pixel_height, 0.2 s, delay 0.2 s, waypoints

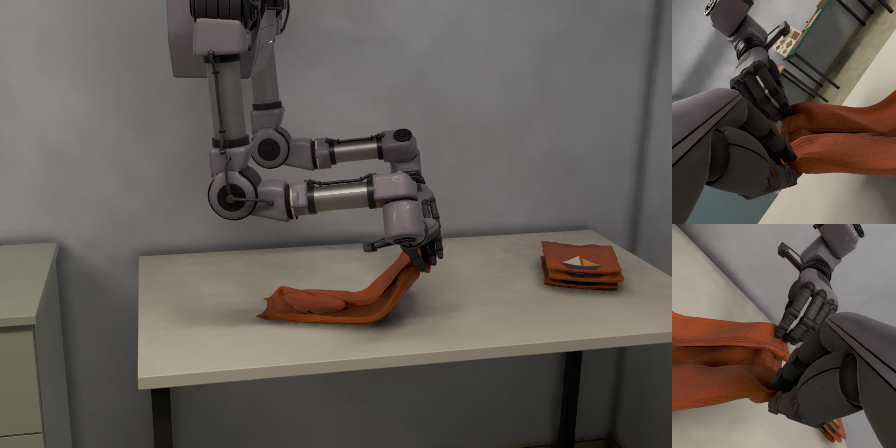R 181 586 1704, 32 88 35, 5 -38 92, 0, tips 15 42 125, 21 54 126, 5 53 127, -11 47 122, -28 48 109. L 192 585 1853, 25 88 -40, 11 38 92, 0, tips 14 -45 124, 21 -59 127, 5 -60 125, -11 -51 122, -29 -52 109. Base. Camera 730, 0 28 96, 100 -1 0

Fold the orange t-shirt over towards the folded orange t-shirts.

R404251168501500500500t504532483i499480491m500489494r499501500l500501500 L405230170499500499500t505470484i498522491m500509496r500499500l500499500 B500500500
